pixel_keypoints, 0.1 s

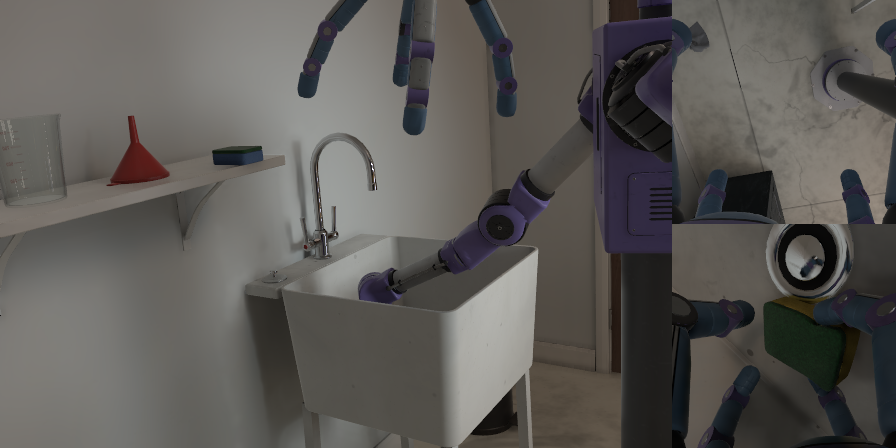R 132 366 1898, 12 74 66, -70 54 -47, 79, tips 0 -49 179, 50 0 179, 0 49 179, -50 0 179. L 79 -145 764, -9 91 39, 3 -39 92, 195, tips 0 110 179, 110 0 179, 0 -110 179, -110 0 179. Camera 839, -9 -97 -22

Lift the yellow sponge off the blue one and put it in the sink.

R543659500557685499536716501t500500500i498502500m502498499r500500500 L585138500
